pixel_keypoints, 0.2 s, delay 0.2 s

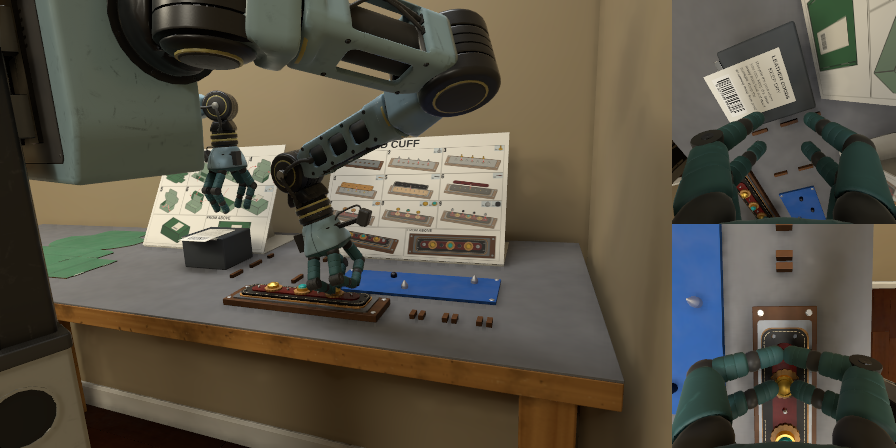R 20 117 748, 37 93 6, -40 22 -89, 0, tips 19 -7 108, 19 7 108, -19 13 106, -19 -13 107. L -242 -45 1046, 7 98 20, 69 -19 70, 40, tips 19 28 131, 19 -28 131, -19 -28 131, -19 28 131. Base. Camera 293, -6 -98 -20

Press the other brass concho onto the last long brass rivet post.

R485518503515613502511620502t500503498i500496498m500493499r500508499 L390392501408467503384474498t500500500i500500500m500500500r500500500 B500500500
